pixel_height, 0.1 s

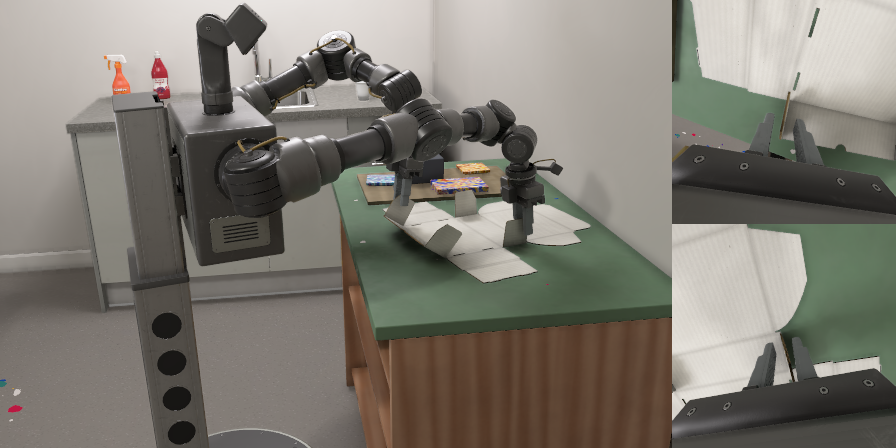R 424 608 1548, 11 99 4, 35 0 -94, 24. L 145 575 1695, -12 99 -4, 36 0 -93, 28. Base. Camera 652, -1 35 94, 100 4 0

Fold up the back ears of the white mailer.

R523227044 L400198077499500501497 B500500500
